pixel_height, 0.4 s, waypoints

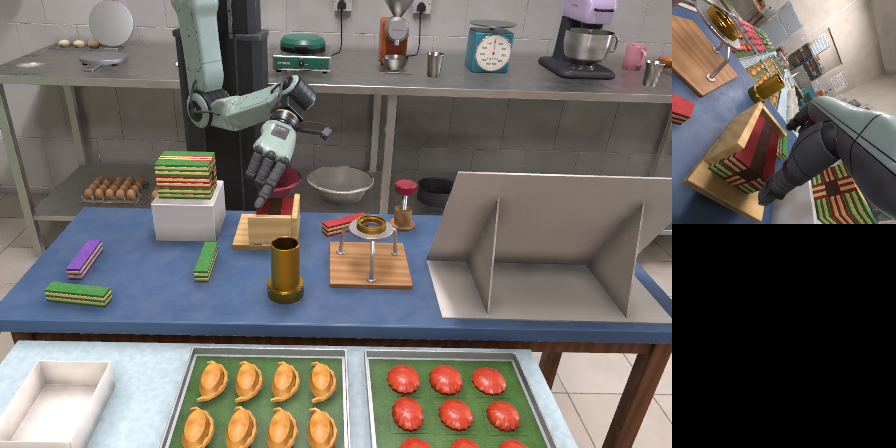R -141 510 1067, -35 89 -28, 1 -29 -96, 76, tips 20 -9 149, 20 120 150, 8 52 89, -13 49 79. Base. Camera 602, 2 47 88, 100 -3 0

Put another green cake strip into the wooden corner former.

R257185127498484500504t499496499i500504499m500500500r500500500 B500500500
